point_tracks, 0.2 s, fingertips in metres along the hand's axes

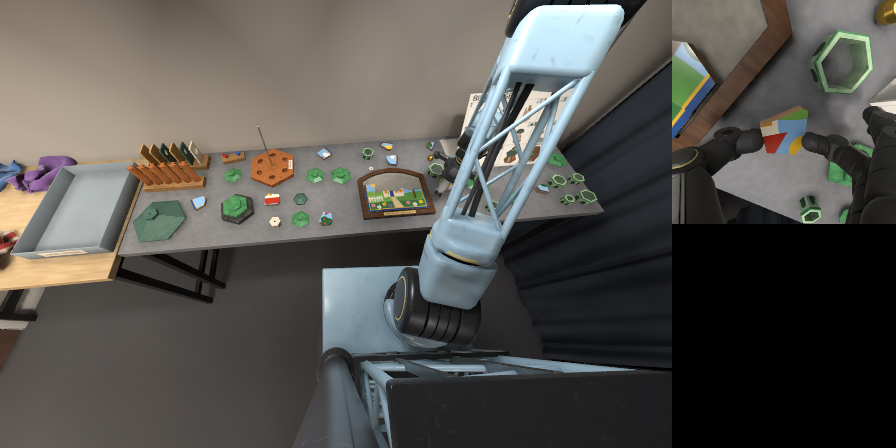R 461 -158 938, 11 35 93, 68 -71 18, 41, tips 0 -34 158, 30 100 174, 0 30 160, -30 101 174. Base. Head -2 63. Camera 804, 0 -45 -89
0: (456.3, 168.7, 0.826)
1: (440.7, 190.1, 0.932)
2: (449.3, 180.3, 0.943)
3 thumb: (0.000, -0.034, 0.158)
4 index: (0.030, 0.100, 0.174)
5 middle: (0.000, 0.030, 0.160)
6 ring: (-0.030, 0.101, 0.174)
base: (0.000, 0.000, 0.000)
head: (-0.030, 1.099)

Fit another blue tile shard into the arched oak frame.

0: (457.5, 166.7, 0.816)
1: (442.7, 187.4, 0.924)
2: (449.2, 179.8, 0.932)
3 thumb: (0.000, -0.031, 0.157)
5 middle: (0.000, 0.024, 0.158)
6 ring: (-0.030, 0.100, 0.174)
head: (-0.028, 1.099)
